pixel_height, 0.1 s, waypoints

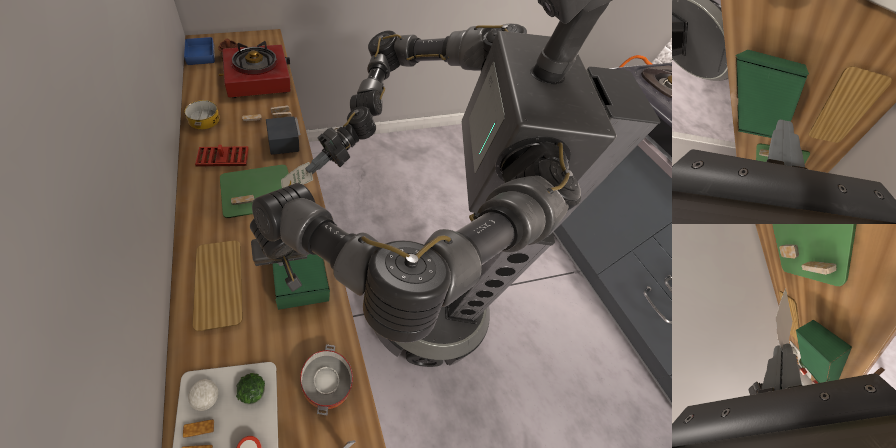R -47 758 735, -72 38 -58, 41 91 8, 0. L -100 729 408, -5 96 27, -98 0 -19, 0. Base. Camera 931, 3 82 58, 100 -4 0

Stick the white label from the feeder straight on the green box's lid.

R310190171500502500500 L281259201 B500500500
